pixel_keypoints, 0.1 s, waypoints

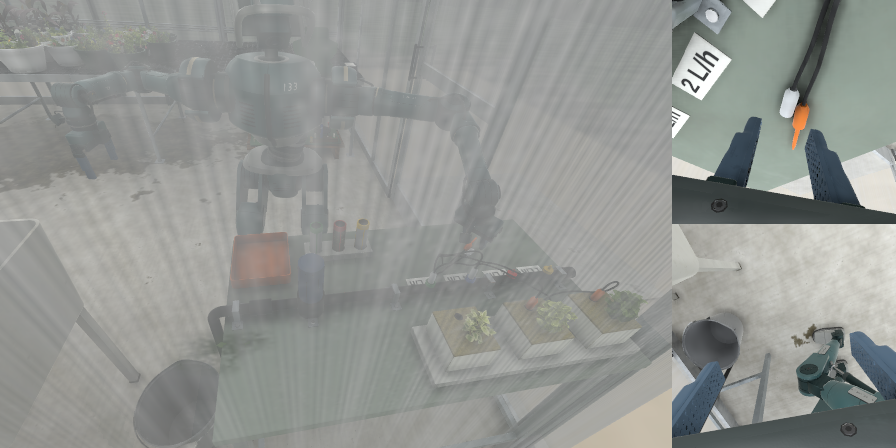R -720 -182 967, -6 77 63, -1 -64 77, 110. L 396 47 894, 26 56 78, -63 -51 58, 40. Base. Camera 644, 6 -77 -63

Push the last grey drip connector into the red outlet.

R250355500255427499279396500 L648487548638518534648528552 B500499501
